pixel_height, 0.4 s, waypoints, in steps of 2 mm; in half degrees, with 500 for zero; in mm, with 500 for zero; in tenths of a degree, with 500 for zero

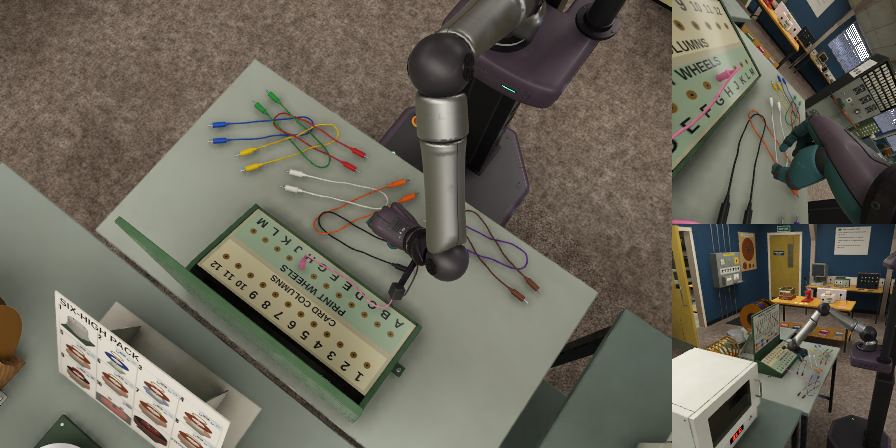R 91 1271 413, -3 97 25, -75 -19 63, 10, tips 15 29 124, 15 65 126, 6 43 74, -10 40 66, -21 39 60. Base. Camera 2192, -1 95 32, 100 1 0

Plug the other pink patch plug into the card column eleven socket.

R427238447522547449499t500500500i500501500m500500500r500500500l500500500 B500500500
